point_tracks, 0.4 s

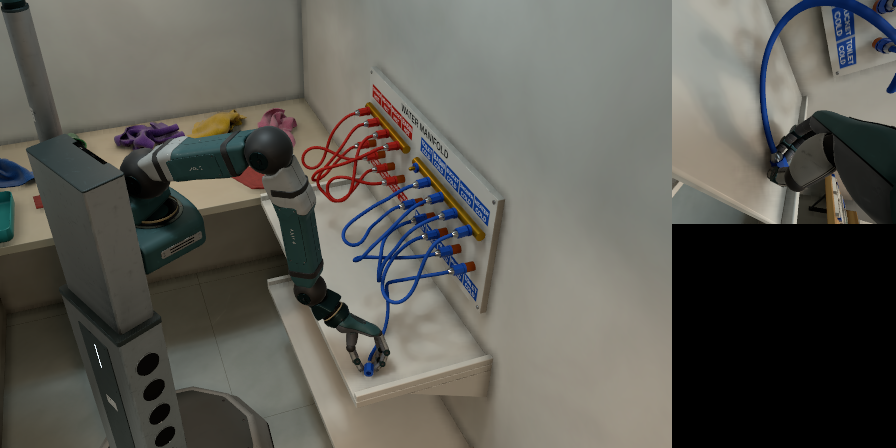R 76 333 1653, 12 98 16, 99 -14 9, 20, tips 15 30 124, 21 65 125, 4 65 125. Base. Camera 2046, 0 -81 -59
0: (361.4, 315.3, 1.634)
1: (358.9, 365.3, 1.652)
2: (375.5, 362.7, 1.655)
3: (0.015, 0.030, 0.124)
4: (0.021, 0.065, 0.125)
5: (0.004, 0.065, 0.125)
base: (0.000, 0.000, 0.000)

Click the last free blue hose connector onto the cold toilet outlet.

0: (361.9, 314.7, 1.635)
1: (359.5, 364.7, 1.652)
2: (375.8, 362.1, 1.655)
3: (0.016, 0.030, 0.124)
4: (0.021, 0.064, 0.125)
